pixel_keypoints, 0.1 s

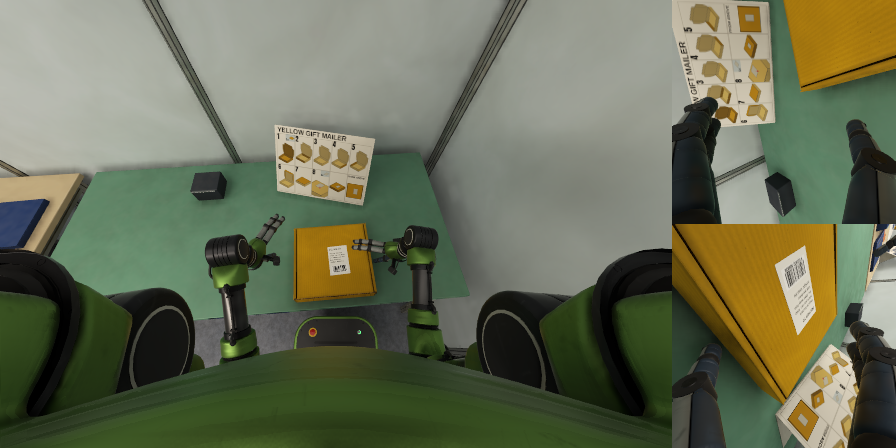R 117 108 836, -77 14 63, -60 -49 -63, 126, tips 0 -75 146, 12 74 147, -12 74 147. L -205 47 758, 30 -35 89, -24 87 43, 126, tips 0 75 146, 12 -74 147, -12 -74 147. Base. Head 0 62. Camera 893, 0 -47 -88

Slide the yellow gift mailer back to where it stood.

R566538493545552494524528494t500500500i500500500m500500500 L417544500t500501500i500500500m500500500 B500500500
